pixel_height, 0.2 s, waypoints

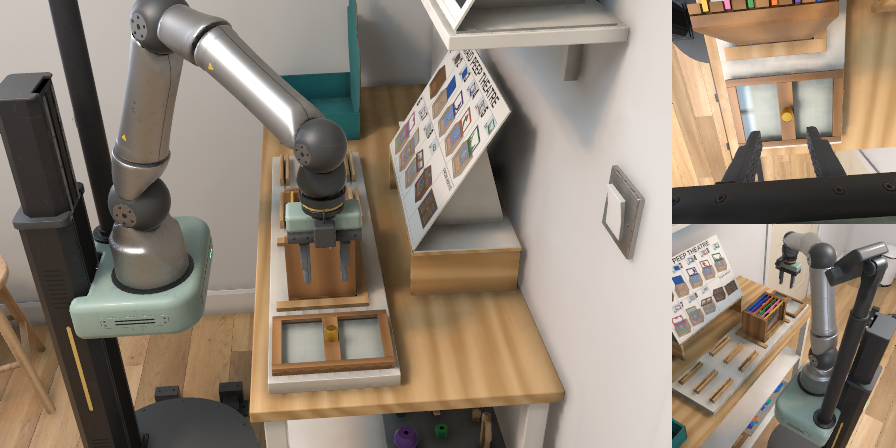R -38 707 981, 0 100 0, 100 0 6, 46. Camera 871, -2 53 85, 100 3 0

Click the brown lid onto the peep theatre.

R329299118499500500500
